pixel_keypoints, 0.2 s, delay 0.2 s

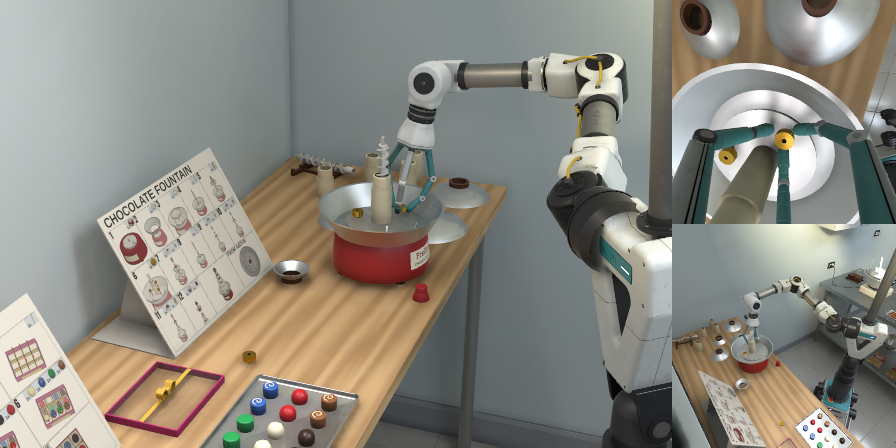R 143 -40 2373, -19 91 36, 71 38 -59, 27, tips 0 -21 200, 17 10 199, -17 9 199. Base. Camera 1078, 0 -91 -42

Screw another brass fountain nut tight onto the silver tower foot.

R566393507551471492574472509t500500500i501501501m499501500 B500500500
